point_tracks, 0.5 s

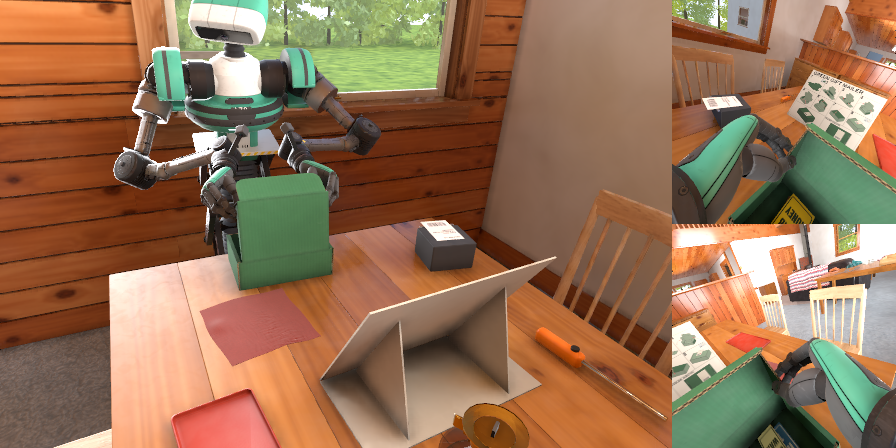R -233 -28 1042, 57 78 -27, -63 20 -75, 0, tips 19 39 124, 24 57 127, 6 51 124, -10 43 56, -22 42 51. L -40 -53 1112, -8 86 -50, -99 0 16, 0, tips 20 -40 124, 24 -59 127, 7 -53 125, -10 -43 56, -22 -41 51. Base. Camera 607, 4 -90 -44
0: (208.7, 172.3, 1.074)
1: (237.8, 210.3, 1.049)
2: (230.8, 211.9, 1.034)
3: (0.019, 0.039, 0.124)
4: (0.024, 0.057, 0.127)
5: (0.006, 0.051, 0.124)
6: (-0.010, 0.043, 0.056)
7: (-0.022, 0.042, 0.051)
10: (323.1, 162.7, 1.172)
11: (314.6, 201.6, 1.114)
12: (322.7, 201.5, 1.110)
13: (0.020, -0.040, 0.124)
14: (0.024, -0.059, 0.127)
15: (0.007, -0.053, 0.125)
16: (-0.010, -0.043, 0.056)
17: (-0.022, -0.041, 0.051)
base: (0.000, 0.000, 0.000)

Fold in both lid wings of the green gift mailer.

0: (210.4, 184.1, 1.119)
1: (239.3, 218.1, 1.086)
2: (232.8, 219.3, 1.070)
3: (0.011, 0.060, 0.114)
4: (0.020, 0.038, 0.120)
5: (0.006, 0.048, 0.123)
10: (316.8, 174.4, 1.214)
11: (308.5, 210.0, 1.146)
12: (316.2, 209.6, 1.143)
13: (0.009, -0.060, 0.114)
14: (0.021, -0.042, 0.121)
15: (0.006, -0.047, 0.122)
16: (-0.010, -0.043, 0.055)
17: (-0.021, -0.041, 0.051)
